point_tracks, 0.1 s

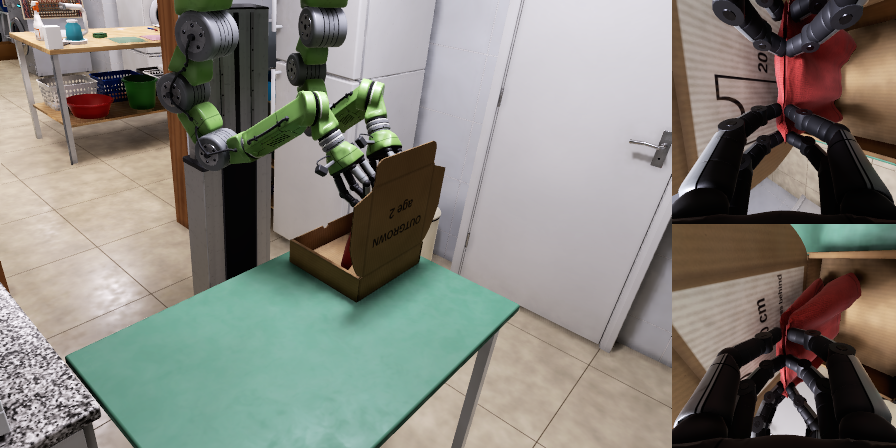R 78 -60 1202, 54 83 17, -62 25 74, 3, tips 19 -8 147, 18 11 146, -18 6 148, -18 -4 147. L 147 -91 1272, 23 97 -12, -62 24 74, 0, tips 18 7 147, 18 -9 148, -18 -6 147, -18 10 146. Base. Camera 747, 7 -87 -48
0: (340.7, 155.9, 1.182)
1: (370.5, 196.8, 1.194)
2: (364.2, 199.5, 1.211)
3: (0.019, -0.008, 0.147)
4: (0.018, 0.011, 0.146)
5: (-0.018, 0.006, 0.148)
6: (-0.018, -0.004, 0.147)
10: (381.3, 142.8, 1.287)
11: (389.8, 188.4, 1.280)
12: (395.4, 186.1, 1.265)
13: (0.018, 0.007, 0.147)
14: (0.018, -0.009, 0.148)
15: (-0.018, -0.006, 0.147)
16: (-0.018, 0.010, 0.146)
base: (0.000, 0.000, 0.000)

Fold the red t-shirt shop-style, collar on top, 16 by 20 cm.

0: (342.5, 161.2, 1.183)
1: (372.8, 201.6, 1.193)
2: (367.4, 204.2, 1.207)
3: (0.018, 0.010, 0.138)
4: (0.018, -0.011, 0.135)
5: (-0.018, -0.021, 0.133)
6: (-0.018, 0.022, 0.132)
10: (383.2, 147.6, 1.288)
11: (392.8, 192.9, 1.278)
12: (398.3, 190.4, 1.263)
13: (0.019, -0.011, 0.137)
14: (0.018, 0.019, 0.133)
15: (-0.018, 0.019, 0.132)
16: (-0.018, -0.013, 0.134)
